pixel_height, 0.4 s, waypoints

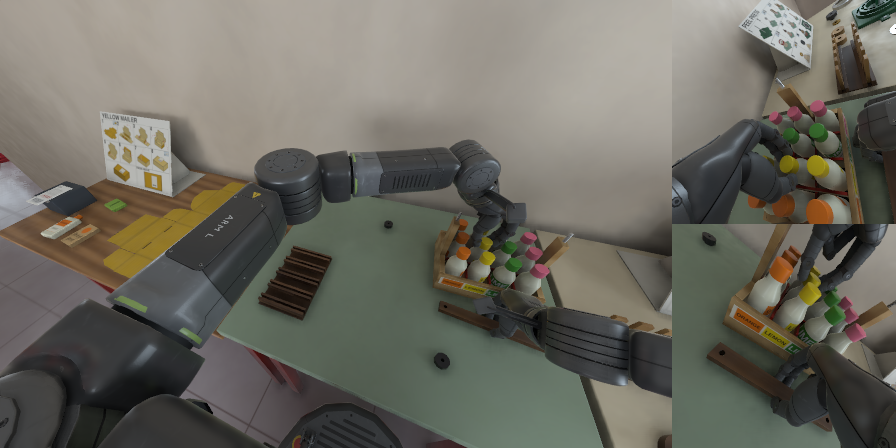R 333 499 201, 0 100 0, 44 0 90, 20, tips 15 29 124, 24 63 126, 7 63 125, -10 40 63, -21 39 57. L 334 391 345, 3 100 -2, -98 2 -18, 23, tips 15 -28 124, 24 -66 125, 7 -65 125, -10 -43 56, -22 -42 51. Base. Camera 514, -2 69 72, 100 2 0

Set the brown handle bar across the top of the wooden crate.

R500319040500500500485t501512496i499494499m499494498r500501495l500500497 L479230174501491501518t500509500i500491500m500490500r500502504l500501504 B500500500
